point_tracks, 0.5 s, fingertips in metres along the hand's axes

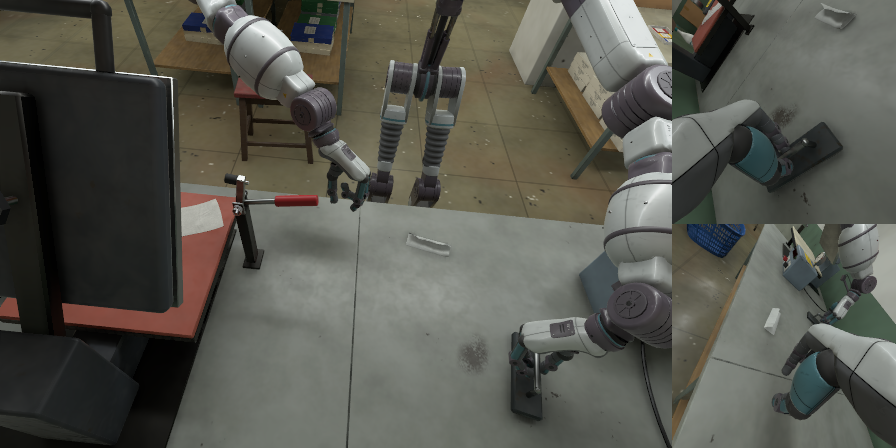R 23 -60 961, -17 78 61, 89 38 -24, 20, tips 21 30 153, 23 86 154, 9 54 93. L 423 299 760, 13 80 59, 94 9 -32, 3, tips 22 -47 152, 30 -68 154, 7 -72 154. Camera 1574, 6 -62 -78
0: (352.6, 160.5, 0.888)
1: (336.8, 197.5, 0.966)
2: (350.5, 203.1, 0.956)
3 thumb: (0.021, 0.030, 0.153)
4 index: (0.023, 0.086, 0.154)
5 middle: (0.009, 0.054, 0.093)
10: (549.1, 329.6, 0.689)
11: (542.4, 366.2, 0.757)
12: (530.1, 363.9, 0.764)
13 thumb: (0.022, -0.047, 0.152)
14 index: (0.030, -0.068, 0.154)
15 middle: (0.007, -0.072, 0.154)

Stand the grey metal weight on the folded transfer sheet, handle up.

0: (352.7, 160.1, 0.888)
1: (336.8, 197.2, 0.966)
2: (350.5, 202.7, 0.956)
4 index: (0.022, 0.086, 0.154)
10: (551.1, 300.2, 0.657)
11: (544.0, 338.8, 0.728)
12: (533.1, 338.2, 0.733)
13 thumb: (0.024, -0.068, 0.144)
14 index: (0.029, -0.054, 0.148)
15 middle: (0.007, -0.063, 0.150)
